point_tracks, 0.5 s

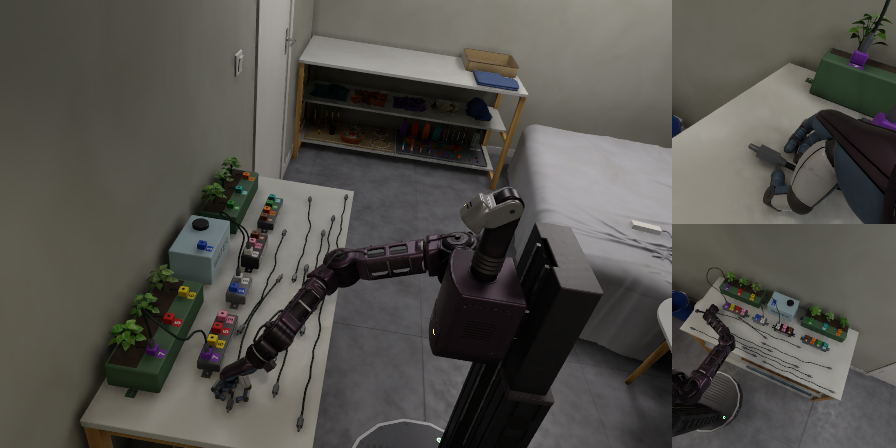R -257 433 1224, -13 99 12, -99 -12 -4, 13, tips 15 21 90, 14 58 91, 5 37 62, -8 34 56, -18 33 50. Base. Camera 1075, 12 -82 -57
0: (234.5, 354.0, 1.210)
1: (236.3, 401.8, 1.225)
2: (222.6, 400.3, 1.223)
3: (0.015, 0.021, 0.090)
4: (0.014, 0.058, 0.091)
5: (0.005, 0.037, 0.062)
6: (-0.008, 0.034, 0.056)
7: (-0.018, 0.033, 0.050)
base: (0.000, 0.000, 0.000)

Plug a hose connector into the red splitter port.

0: (234.4, 354.7, 1.211)
1: (234.5, 402.2, 1.226)
2: (224.2, 401.1, 1.225)
3: (0.015, 0.026, 0.090)
4: (0.015, 0.051, 0.092)
5: (0.005, 0.037, 0.063)
7: (-0.017, 0.033, 0.050)
